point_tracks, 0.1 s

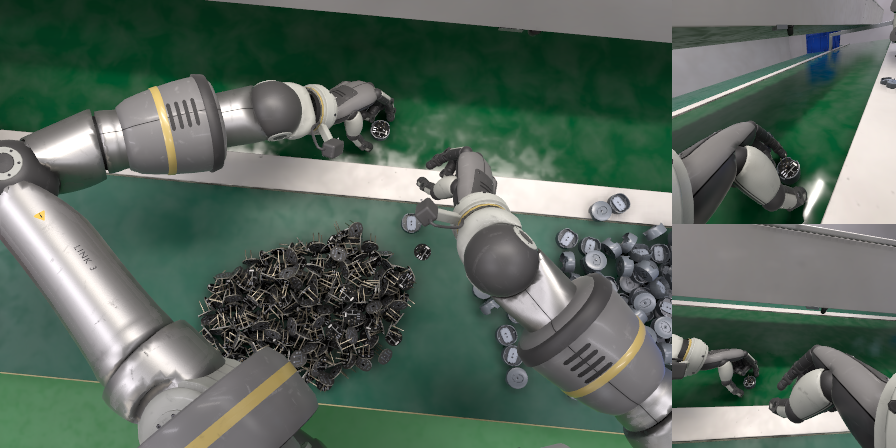R 117 -64 839, -50 -7 87, 48 -85 21, 5, tips 12 27 105, 13 52 105, 5 37 62, -8 34 55, -18 33 50. L 62 -138 970, 42 42 80, -61 79 -9, 28, tips 14 -11 104, 12 -66 105, 5 -36 62, -8 -34 54, -18 -33 48. Camera 946, 0 -16 -99
0: (494.6, 172.5, 0.735)
1: (423.4, 180.6, 0.836)
2: (432.2, 164.3, 0.842)
3: (0.012, 0.027, 0.105)
4: (0.013, 0.052, 0.105)
5: (0.005, 0.037, 0.062)
6: (-0.008, 0.034, 0.055)
7: (-0.018, 0.033, 0.050)
10: (344.0, 80.0, 0.873)
11: (367.9, 141.2, 0.968)
12: (387.5, 116.0, 0.972)
13: (0.014, -0.011, 0.104)
14: (0.012, -0.066, 0.105)
15: (0.005, -0.036, 0.062)
16: (-0.008, -0.034, 0.054)
17: (-0.018, -0.033, 0.048)

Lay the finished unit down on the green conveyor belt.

0: (494.5, 172.3, 0.735)
1: (423.3, 180.5, 0.837)
2: (432.2, 164.1, 0.842)
3: (0.012, 0.026, 0.105)
4: (0.012, 0.053, 0.105)
10: (343.5, 78.0, 0.866)
11: (366.5, 141.0, 0.961)
12: (388.1, 113.3, 0.965)
13: (0.009, -0.006, 0.104)
15: (0.005, -0.037, 0.061)
16: (-0.008, -0.034, 0.056)
17: (-0.018, -0.033, 0.049)
